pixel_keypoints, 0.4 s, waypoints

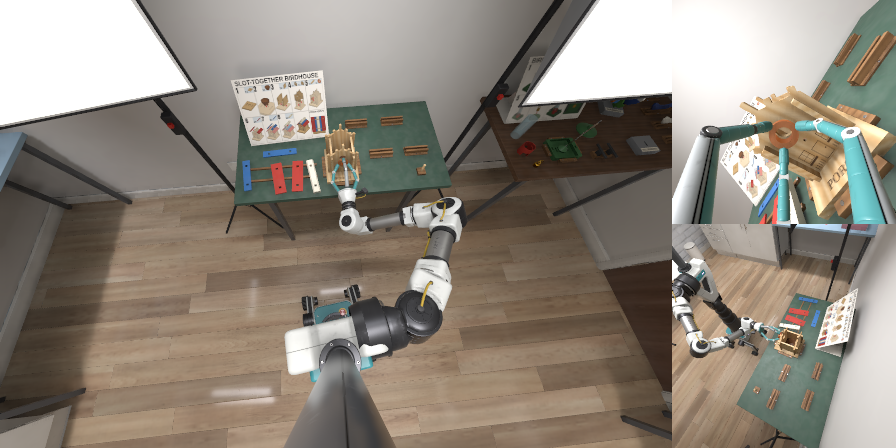R 34 -273 1039, -9 -93 36, 0 36 93, 40, tips 0 -26 199, 23 13 199, -24 14 199. Base. Camera 997, 0 -36 -93

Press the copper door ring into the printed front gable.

R509441501507402509506412495t500510497i486492496m514492496 B500500500
